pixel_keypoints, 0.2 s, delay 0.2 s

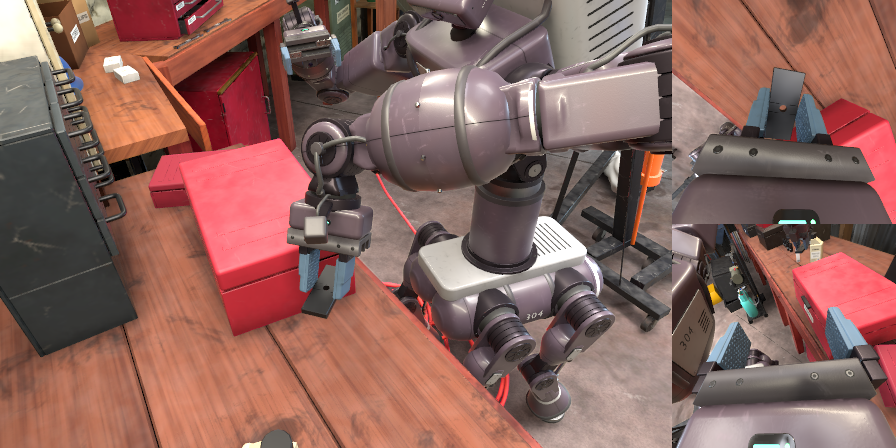R -49 -345 1037, 20 69 -69, -98 20 -9, 94. L -14 76 637, -9 97 23, -94 -16 31, 34. Camera 614, -7 -80 -60

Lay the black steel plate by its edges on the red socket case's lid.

R467218500 L491403515460526529486543520
